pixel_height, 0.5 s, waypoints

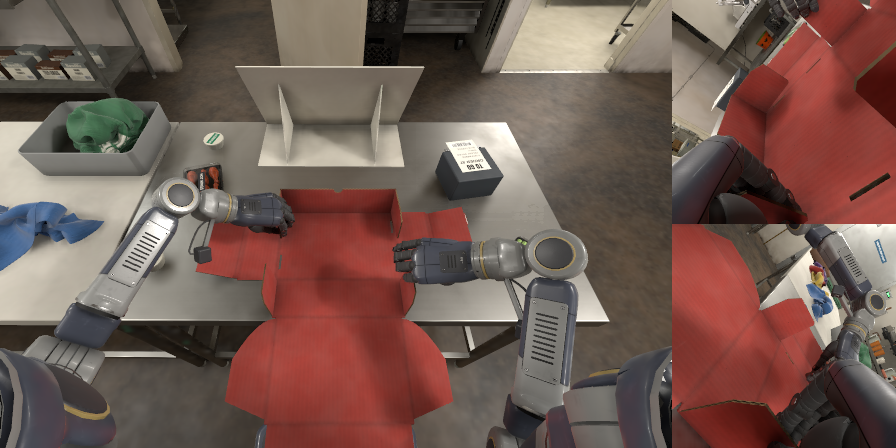R 146 527 249, -21 91 37, -98 -20 -8, 0, tips 15 41 123, 21 53 126, 4 53 125, -11 66 122, -31 80 111. L -129 578 383, 21 95 23, -96 24 -12, 0, tips 11 -41 123, 20 -51 125, 4 -54 125, -12 -57 122, -27 -62 109. Base. Head 0 55. Camera 605, 0 82 57, 100 0 0

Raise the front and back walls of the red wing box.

R409265078470500500500t503525489i499486495m500491496r500500500l500500500 L280233018499499500501t515475489i499518492m500505498r501506498l497505500 B500500500
